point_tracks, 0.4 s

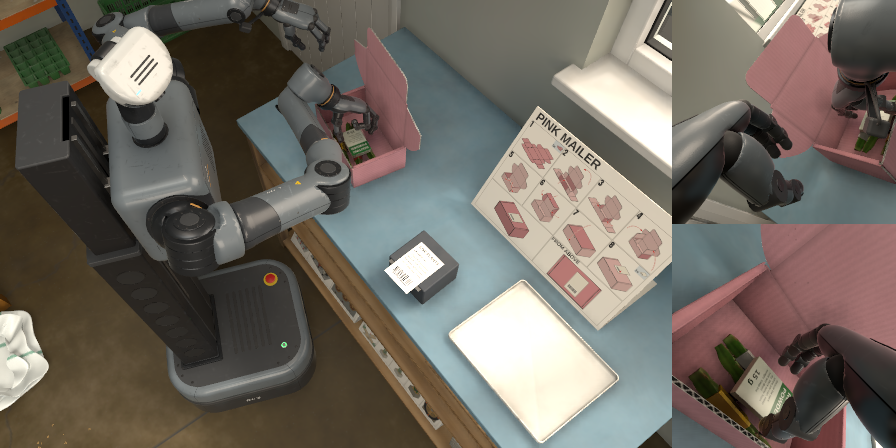R 50 -243 1568, 14 74 66, 92 -35 19, 64, tips 17 6 124, 27 87 125, 6 87 124, -13 40 66. L -63 -463 1521, 31 43 85, -94 -2 35, 38, tips 17 -20 123, 26 -74 125, 6 -74 124, -13 -40 67. Base. Camera 1288, -7 -51 -86
0: (348.1, 91.6, 1.489)
1: (339.4, 136.7, 1.560)
2: (368.3, 126.5, 1.576)
3: (0.017, 0.006, 0.124)
4: (0.027, 0.087, 0.125)
5: (0.006, 0.087, 0.124)
6: (-0.013, 0.040, 0.066)
10: (293.5, 9.5, 1.419)
11: (300.3, 44.7, 1.531)
12: (320.9, 42.8, 1.511)
13: (0.017, -0.020, 0.123)
14: (0.026, -0.074, 0.125)
15: (0.006, -0.074, 0.124)
16: (-0.013, -0.040, 0.067)
base: (0.000, 0.000, 0.000)

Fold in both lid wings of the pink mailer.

0: (346.7, 71.0, 1.428)
1: (337.8, 118.9, 1.498)
2: (367.8, 108.5, 1.515)
4: (0.028, 0.087, 0.125)
5: (0.006, 0.087, 0.125)
6: (-0.013, 0.041, 0.066)
10: (293.4, 9.6, 1.419)
11: (300.1, 44.8, 1.531)
12: (320.8, 42.9, 1.510)
13: (0.016, -0.020, 0.123)
